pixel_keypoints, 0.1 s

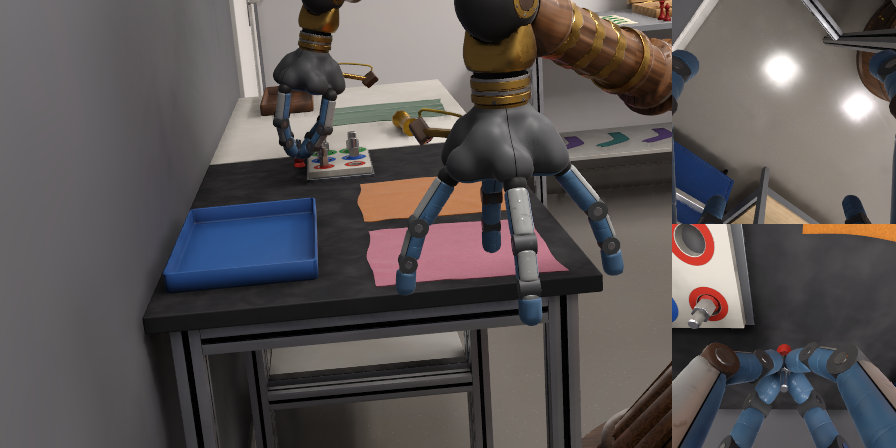R -68 -141 1829, -16 95 28, -68 10 -73, 10, tips 0 -16 178, 16 0 178, 1 14 178, -14 0 178. L 184 49 1061, 9 95 29, -2 -28 96, 195, tips 0 110 179, 110 0 179, 0 -110 179, -110 0 179. Base. Camera 1255, -9 -95 -28

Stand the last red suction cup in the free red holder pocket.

R493282517488376515480377519t500508496i487500493m500487493r512501493 L665404500654522500691622500 B500500500
